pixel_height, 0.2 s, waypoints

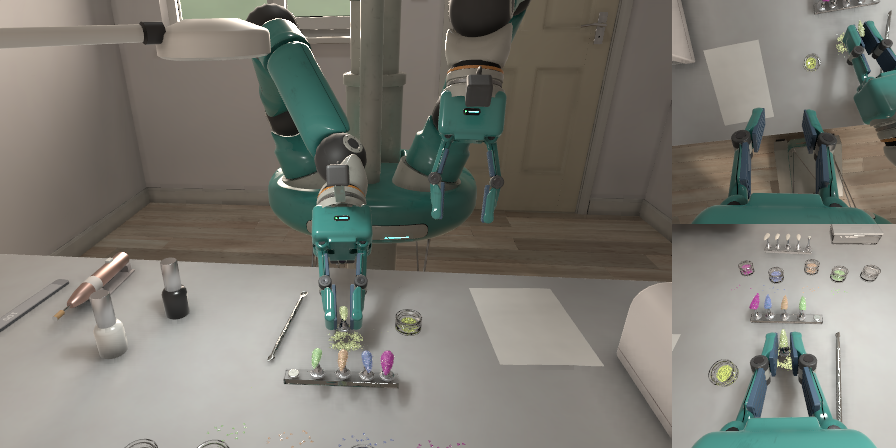R 3 295 423, 0 49 -87, -100 0 0, 14. L 147 211 511, -8 94 -33, -97 1 26, 44. Camera 331, -1 41 91, 100 2 0

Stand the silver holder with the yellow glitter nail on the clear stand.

R330313040505484500499 L461208119
